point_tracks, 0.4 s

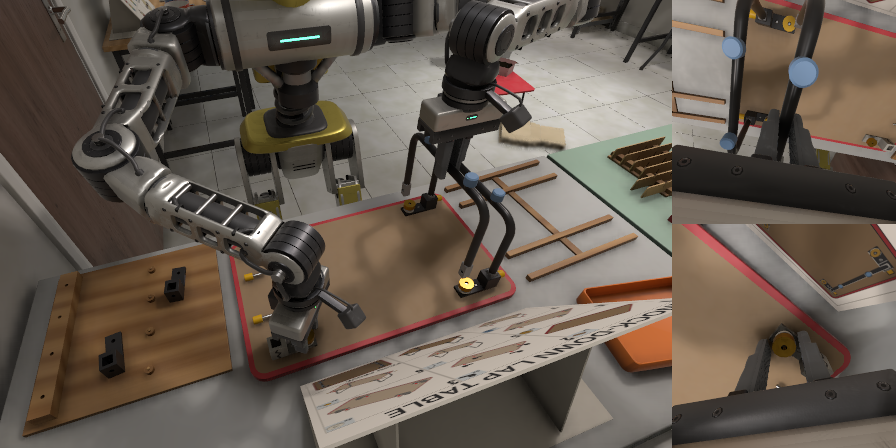R -48 179 595, 1 69 72, -32 69 -65, 33. L 182 -90 601, 2 69 72, -95 24 -21, 13. Base. Camera 591, -2 -69 -72
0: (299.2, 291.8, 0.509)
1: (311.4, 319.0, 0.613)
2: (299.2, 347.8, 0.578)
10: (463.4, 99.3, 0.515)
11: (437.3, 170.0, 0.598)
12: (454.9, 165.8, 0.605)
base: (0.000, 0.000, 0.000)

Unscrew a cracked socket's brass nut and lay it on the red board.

0: (299.1, 292.1, 0.508)
1: (321.1, 327.9, 0.601)
2: (289.8, 338.4, 0.589)
10: (463.4, 99.2, 0.515)
11: (440.7, 169.1, 0.599)
12: (451.5, 166.5, 0.603)
